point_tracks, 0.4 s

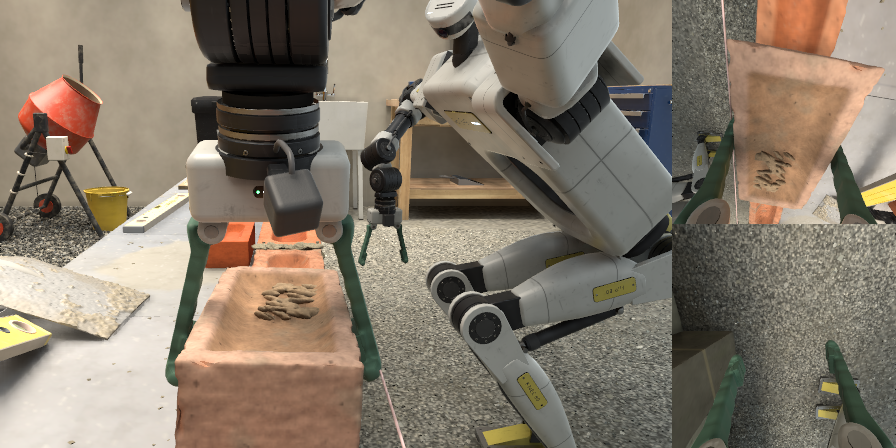R 146 111 1721, -1 98 22, 97 -4 24, 124. L -45 101 415, -2 93 37, -100 1 -7, 124. Camera 878, 1 -98 -22
0: (383.5, 221.0, 1.695)
1: (360.0, 260.4, 1.704)
2: (404.4, 257.7, 1.738)
10: (270.3, 207.3, 0.371)
11: (175.8, 361.2, 0.410)
12: (370.5, 356.7, 0.420)

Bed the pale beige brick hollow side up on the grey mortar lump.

0: (383.5, 220.9, 1.695)
1: (359.9, 260.4, 1.704)
2: (404.3, 257.6, 1.738)
10: (270.2, 129.5, 0.351)
11: (170.5, 298.6, 0.391)
12: (374.7, 295.9, 0.401)
